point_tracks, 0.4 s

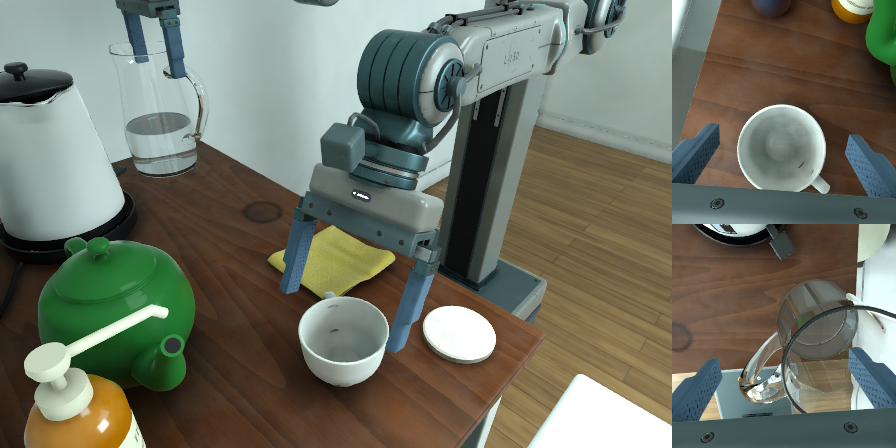R -281 -257 719, -1 83 56, -71 -40 58, 110. L 5 76 419, -27 94 21, -81 -34 48, 110. Camera 392, 1 -83 -56
0: (139.9, -25.1, 0.652)
1: (178.1, 69.4, 0.682)
2: (138.6, 53.1, 0.757)
10: (378.0, 180.1, 0.393)
11: (287.1, 277.0, 0.450)
12: (401.8, 337.6, 0.387)

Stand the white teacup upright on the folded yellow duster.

0: (140.1, -25.2, 0.652)
1: (178.2, 69.3, 0.682)
2: (138.6, 53.1, 0.757)
10: (374.6, 223.9, 0.419)
11: (289.0, 310.4, 0.475)
12: (397.0, 372.3, 0.413)
